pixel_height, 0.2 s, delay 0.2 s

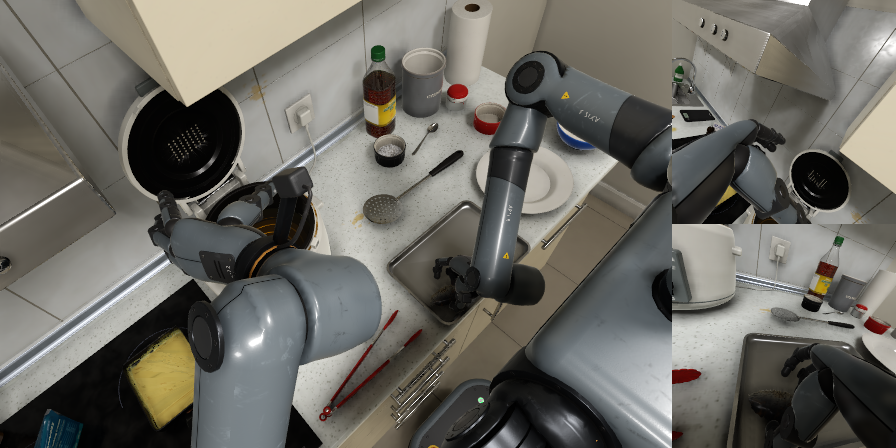R 152 922 421, -31 94 -11, -20 5 98, 41, tips 17 7 117, 27 85 118, 6 44 75, -13 41 67. L -175 373 294, -14 43 89, 99 0 15, 96, tips 17 13 122, 29 -106 123, 6 -107 125, -18 -107 121. Camera 941, -9 83 56, 99 11 0

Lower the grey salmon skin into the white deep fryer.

R446290014500500500499t500500500i500500500m500500500r500500500 L218198568
